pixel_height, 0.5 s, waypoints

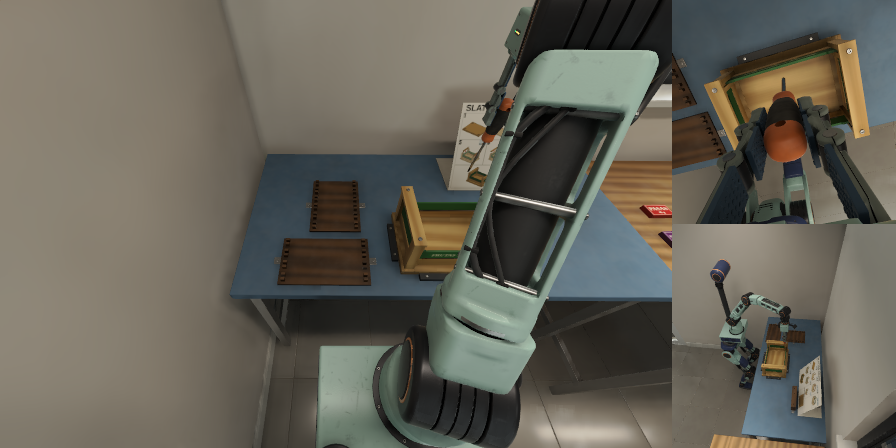R 368 304 542, -1 100 0, 100 1 -2, 31. Base. Head 0 53. Camera 689, 0 79 61, 100 0 0

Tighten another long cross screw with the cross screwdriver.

R517113385501412500491 B500500500
